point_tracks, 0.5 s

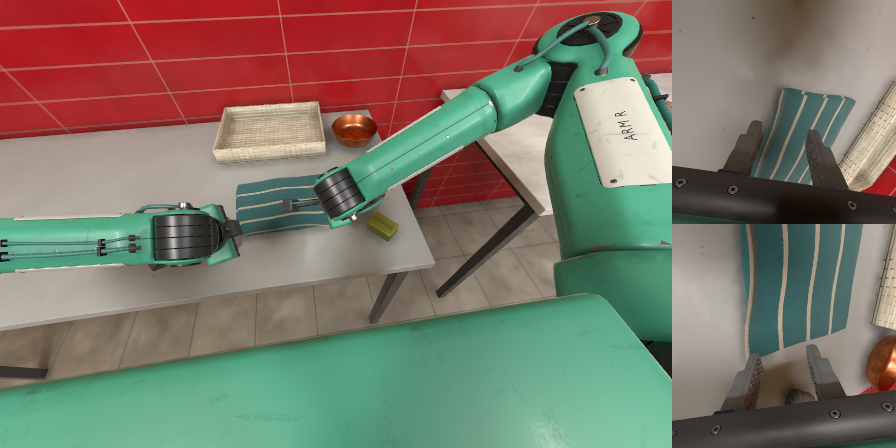R -16 -46 603, -11 2 99, -32 -95 -1, 45. L -246 23 552, -11 2 99, -33 -94 -2, 45. Base. Head -9 54. Camera 550, 0 -58 -82
0: (333.6, 199.7, 0.484)
1: (332.9, 217.4, 0.604)
2: (324.9, 193.5, 0.603)
10: (209.9, 234.1, 0.433)
11: (226.9, 219.7, 0.552)
12: (236.1, 245.7, 0.553)
base: (0.000, 0.000, 0.000)
head: (-0.149, 0.951)

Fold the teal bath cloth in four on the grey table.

0: (322.6, 167.4, 0.495)
1: (328.0, 196.7, 0.608)
2: (314.5, 176.6, 0.616)
10: (209.1, 217.0, 0.416)
11: (225.8, 216.5, 0.537)
12: (240.3, 239.9, 0.530)
head: (-0.147, 0.950)
